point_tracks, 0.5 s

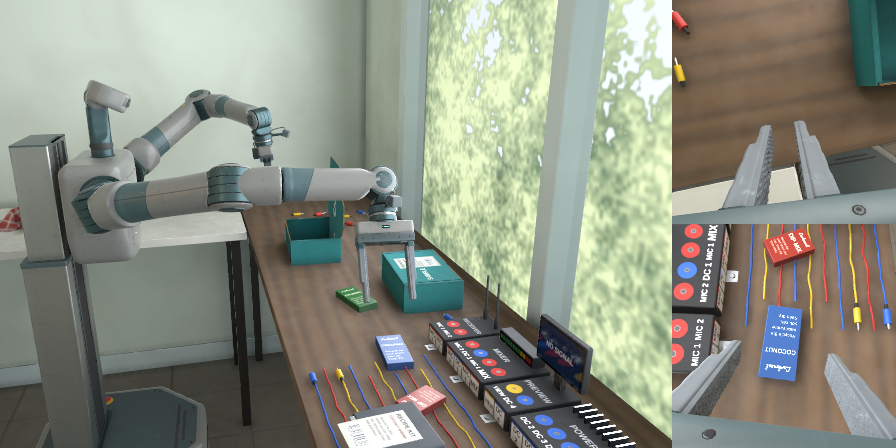R 118 159 1272, 7 97 -22, -99 4 -12, 92. L -230 -124 2078, 14 94 32, 16 30 -94, 24. Base. Camera 655, -1 -95 -30
0: (383.8, 241.6, 1.298)
1: (413.1, 293.3, 1.279)
2: (363.7, 296.2, 1.265)
10: (265.4, 156.3, 2.040)
11: (271.6, 190.1, 2.058)
12: (271.0, 187.1, 2.099)
base: (0.000, 0.000, 0.000)

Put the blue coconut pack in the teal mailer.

0: (387.3, 283.3, 1.286)
1: (415.8, 336.0, 1.267)
2: (369.5, 339.7, 1.252)
10: (265.4, 156.3, 2.040)
11: (271.6, 190.1, 2.057)
12: (271.0, 187.2, 2.099)
